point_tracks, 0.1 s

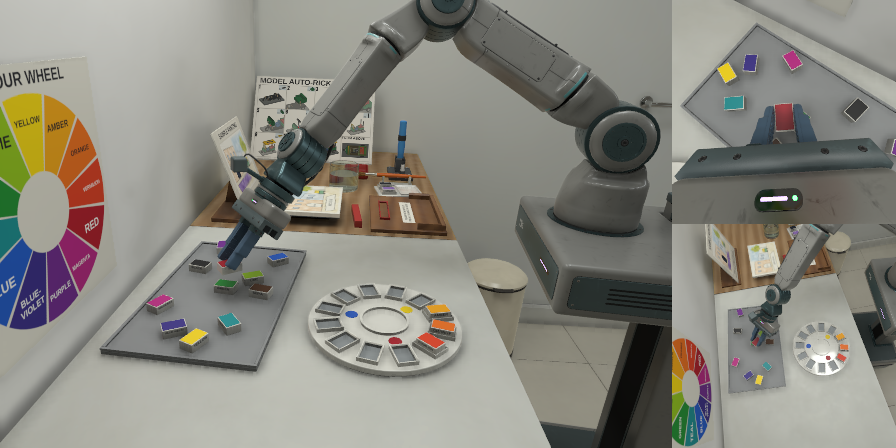R -186 60 849, -56 82 -4, -56 -34 76, 24. Base. Camera 463, 4 -93 -37
0: (267.8, 200.7, 0.854)
1: (233.7, 262.2, 0.832)
2: (223.8, 252.2, 0.865)
base: (0.000, 0.000, 0.000)

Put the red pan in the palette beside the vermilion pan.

0: (286.0, 200.5, 0.842)
1: (257.6, 265.0, 0.814)
2: (243.9, 256.8, 0.840)
